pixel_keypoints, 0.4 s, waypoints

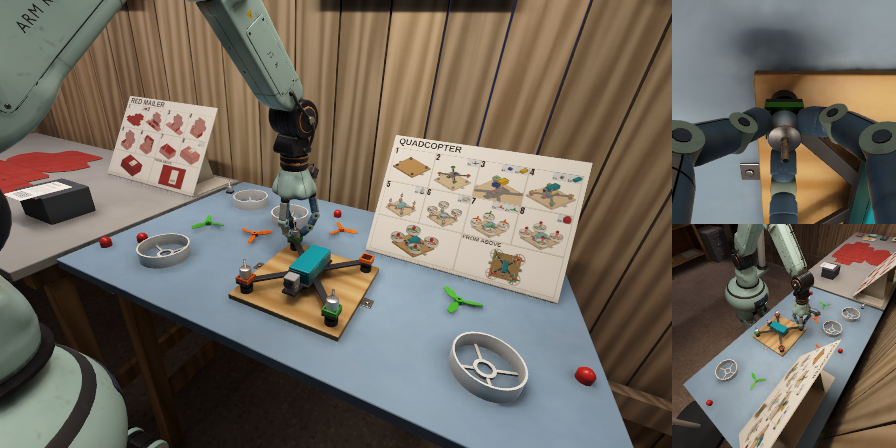R -96 13 729, -5 89 45, 59 39 -71, 19, tips 0 -17 146, 16 9 147, -16 9 147. Base. Camera 406, 7 -89 -45

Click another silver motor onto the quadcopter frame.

R458419486452487494465501479t500492500i506504500m494504500 B500500500
